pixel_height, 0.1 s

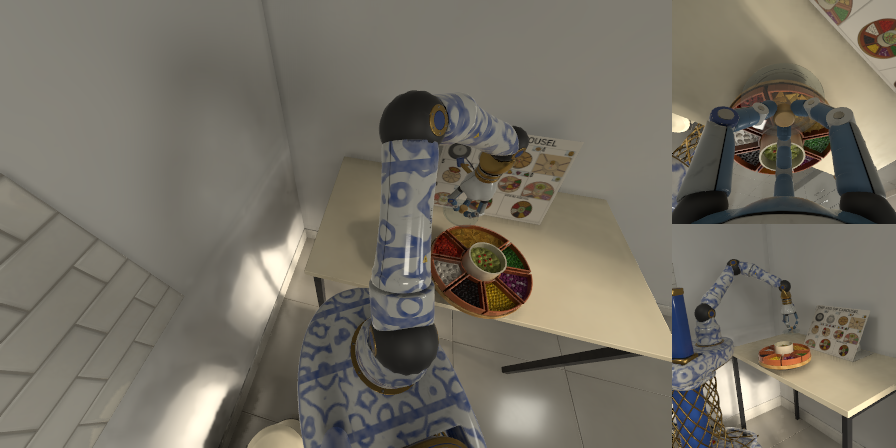R 393 600 478, 5 100 6, 99 -4 -16, 19, tips 0 -18 145, 15 9 145, -15 9 146. Base. Camera 775, 0 82 57, 100 0 0

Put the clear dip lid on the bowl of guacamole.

R478226174498513500485t500510495i486493493m514492492 B500500500
